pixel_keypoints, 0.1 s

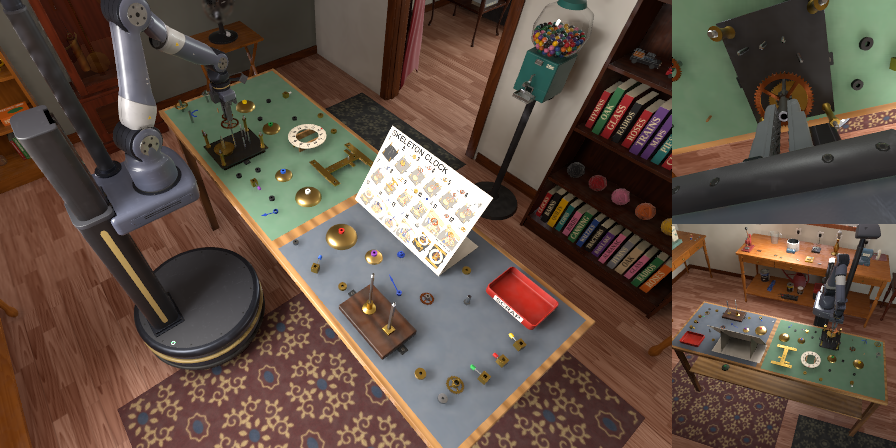R -412 -413 1556, 0 65 76, 64 59 -50, 11. Base. Camera 1099, -1 -64 -77

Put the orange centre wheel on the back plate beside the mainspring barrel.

R388305514392344511395347515 B500500500
